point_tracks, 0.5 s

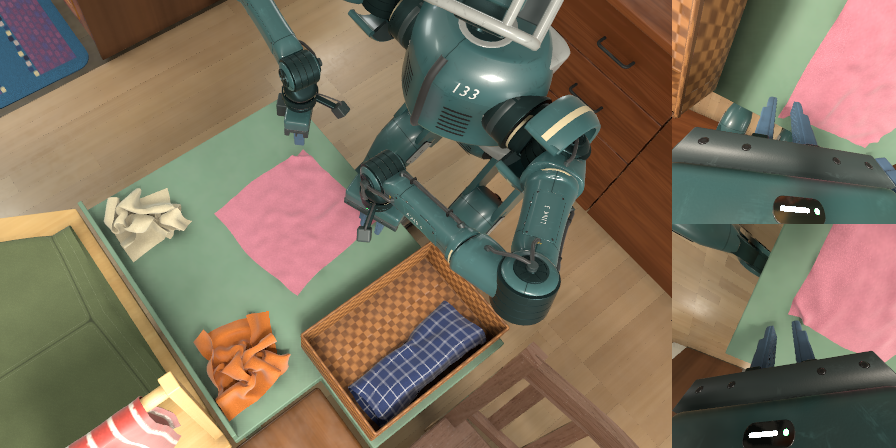R -74 -190 1362, -4 42 91, -13 90 -42, 23. L 70 0 1268, -4 41 91, -85 -50 19, 21. Base. Camera 1212, 4 -42 -91
0: (299.2, 98.7, 1.253)
1: (301.2, 123.9, 1.371)
2: (298.1, 141.1, 1.353)
10: (377.1, 195.5, 1.158)
11: (362.1, 217.8, 1.272)
12: (380.1, 228.2, 1.264)
base: (0.000, 0.000, 0.000)

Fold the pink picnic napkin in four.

0: (299.1, 100.8, 1.253)
1: (301.0, 125.8, 1.371)
2: (298.1, 143.1, 1.353)
10: (374.5, 197.7, 1.155)
11: (362.4, 217.5, 1.271)
12: (375.5, 233.0, 1.258)
